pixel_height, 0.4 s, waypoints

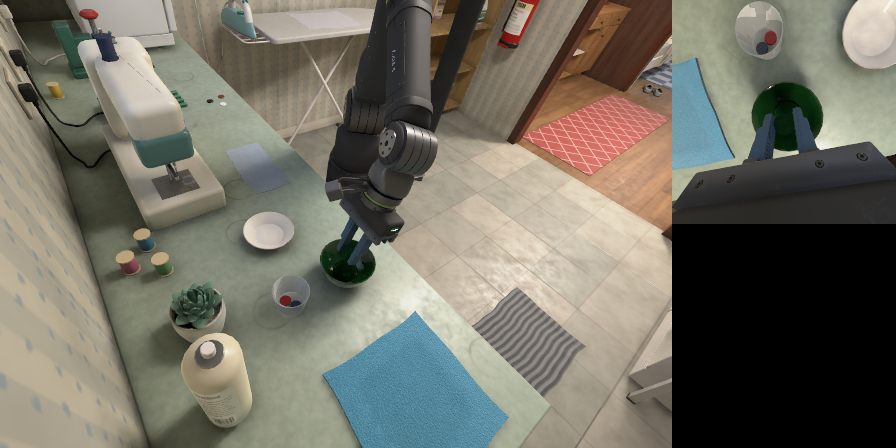R 84 486 385, -27 95 -18, -55 1 84, 27. Camera 565, 9 73 68, 99 -12 0

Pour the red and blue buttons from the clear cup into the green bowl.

R346253071501500500525
